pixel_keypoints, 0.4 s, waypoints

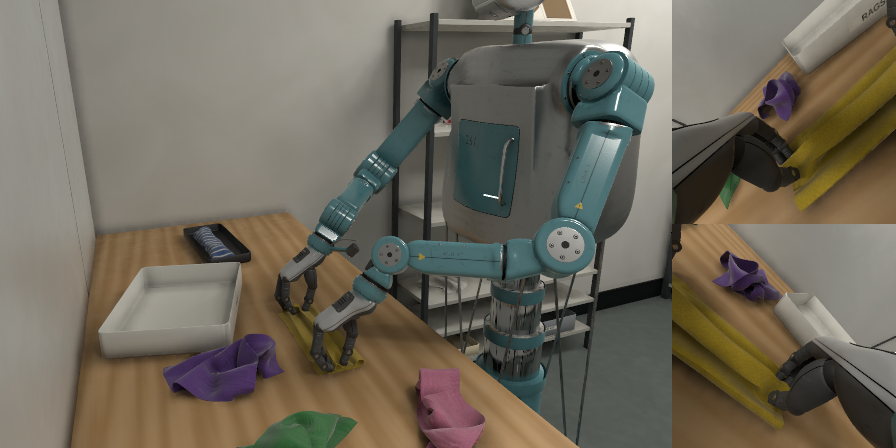R -84 188 1173, 2 96 28, -94 11 -33, 15, tips 15 32 125, 21 62 125, 4 63 126. L 0 251 956, 2 96 29, 94 -12 33, 15, tips 15 -32 124, 21 -61 125, 4 -62 125. Base. Camera 532, -2 -96 -29

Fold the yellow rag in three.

R460548500471620501454624499t500495500i500505500m500504500 L499612500511697502488705498t500505500i500495500m500495500 B500499500
